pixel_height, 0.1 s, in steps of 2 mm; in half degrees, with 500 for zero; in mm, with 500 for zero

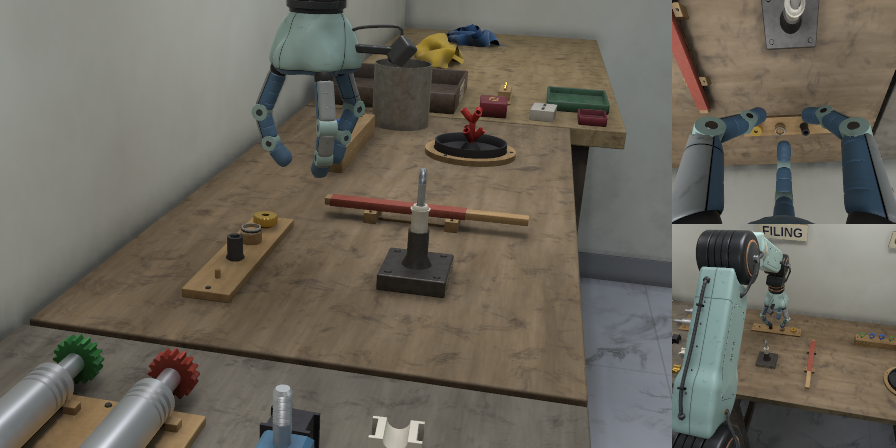R -15 249 900, 1 100 -1, -72 -1 -70, 47, tips 0 -31 146, 27 16 146, -27 15 146. Camera 1168, 1 34 94, 100 -4 0

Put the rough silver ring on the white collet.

R277173447500498501501t500500500i501500500m500500500
